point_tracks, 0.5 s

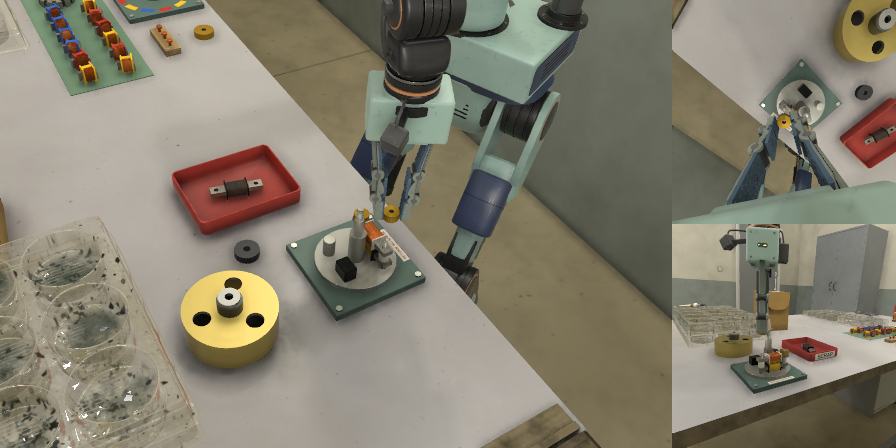R 74 -28 894, -6 70 71, -100 -5 -3, 21. Base. Camera 755, 5 -70 -71
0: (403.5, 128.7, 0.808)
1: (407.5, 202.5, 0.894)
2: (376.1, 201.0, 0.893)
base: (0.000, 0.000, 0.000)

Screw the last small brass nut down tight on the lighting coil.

0: (399.4, 152.1, 0.834)
1: (400.4, 221.6, 0.920)
2: (376.3, 220.3, 0.919)
